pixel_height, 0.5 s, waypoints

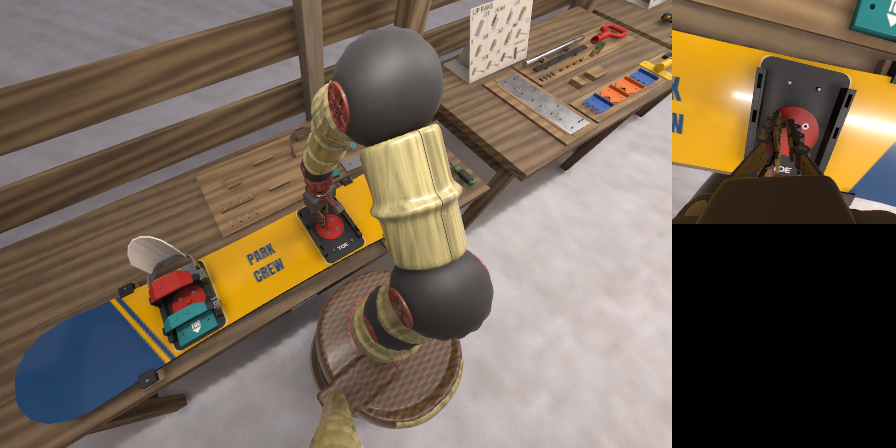R -47 800 451, -1 100 1, 69 0 73, 7. Base. Camera 867, 0 88 48, 100 0 0

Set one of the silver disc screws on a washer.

R321219064500500500493 B500500500
